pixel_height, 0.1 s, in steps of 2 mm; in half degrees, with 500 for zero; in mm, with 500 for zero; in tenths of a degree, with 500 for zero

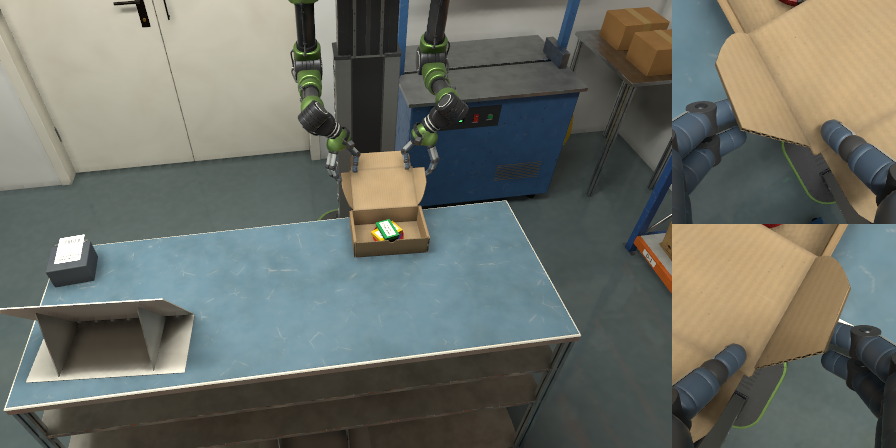R 5 1102 1400, 19 94 -26, -79 -1 -62, 54, tips 0 -36 145, 12 35 147, -12 34 147. L 245 1102 1417, -15 95 -29, -87 1 49, 53, tips 0 35 145, 12 -35 147, -12 -35 146. Base. Camera 2055, -2 69 72, 100 3 0

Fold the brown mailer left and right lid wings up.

R347171478497486504498t500500500i500496499 L415167478497513496498t500500499i500504500m500500500 B500500500
